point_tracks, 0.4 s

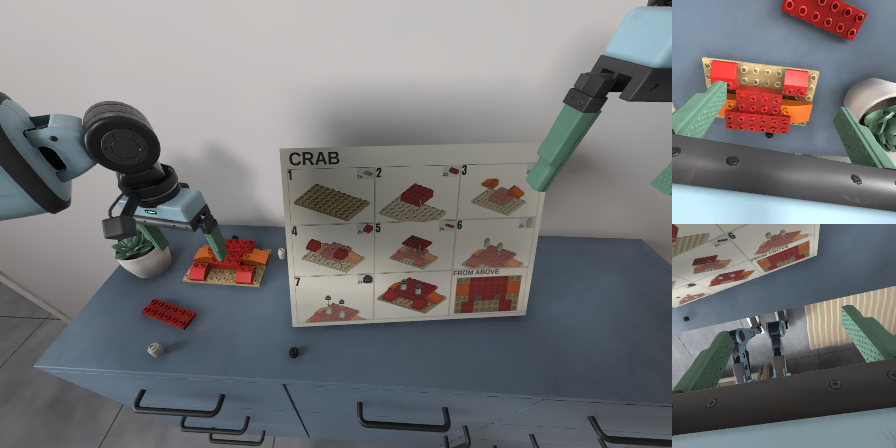R 256 -44 236, 0 73 68, 100 3 -3, 110. L -263 43 454, 0 72 69, -98 -13 14, 110. Base. Camera 437, 0 -73 -68
0: (751.0, 9.4, 0.154)
1: (535.7, 174.7, 0.238)
2: (678.7, 178.5, 0.234)
10: (156.8, 193.5, 0.371)
11: (157.8, 241.8, 0.463)
12: (222.5, 252.1, 0.445)
base: (0.000, 0.000, 0.000)

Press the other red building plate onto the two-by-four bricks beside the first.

0: (749.2, 11.9, 0.155)
1: (535.3, 175.9, 0.239)
2: (678.0, 179.6, 0.235)
10: (107.8, 238.7, 0.334)
11: (122.7, 278.3, 0.430)
12: (185.7, 298.1, 0.403)
